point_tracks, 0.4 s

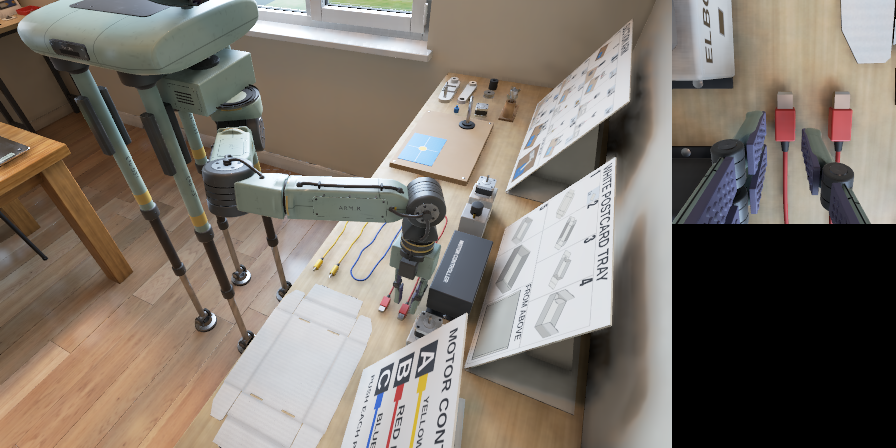R 152 158 849, -2 80 60, -88 -30 37, 26. Base. Camera 750, -5 -72 -69
0: (413.9, 254.8, 0.777)
1: (416.4, 301.0, 0.840)
2: (396.2, 293.2, 0.857)
base: (0.000, 0.000, 0.000)

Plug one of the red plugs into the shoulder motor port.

0: (412.8, 261.1, 0.792)
1: (415.5, 306.0, 0.856)
2: (395.6, 298.3, 0.873)
